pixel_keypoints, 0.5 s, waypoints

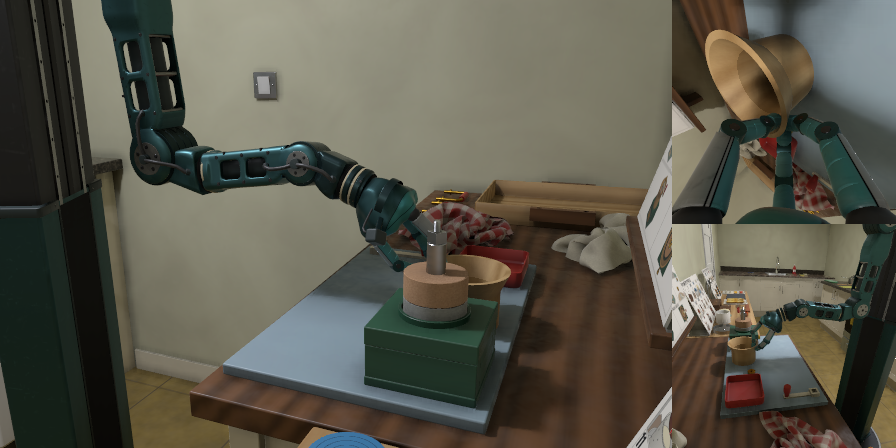R 146 62 871, 64 72 25, -55 21 81, 0, tips 0 -12 152, 5 3 151, -6 3 151. Base. Camera 380, -2 -96 -27

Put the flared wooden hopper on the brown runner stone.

R541317441605410402586424443t500528481i469483472m530482472 B500500500
